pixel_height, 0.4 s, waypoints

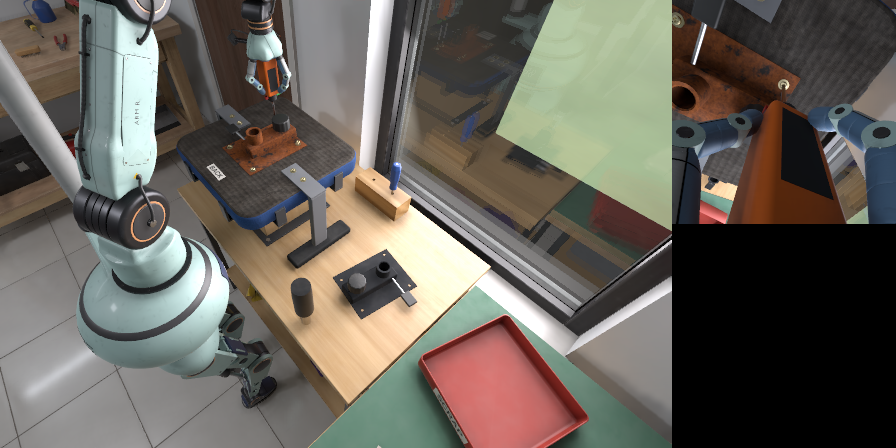R -182 538 905, 1 100 -1, 76 0 65, 41, tips 0 -26 145, 26 15 146, -25 14 146. Base. Camera 916, 0 79 61, 100 0 0

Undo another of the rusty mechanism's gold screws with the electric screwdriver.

R270088369499500500485t500524489i467481481m531482482 B500500500
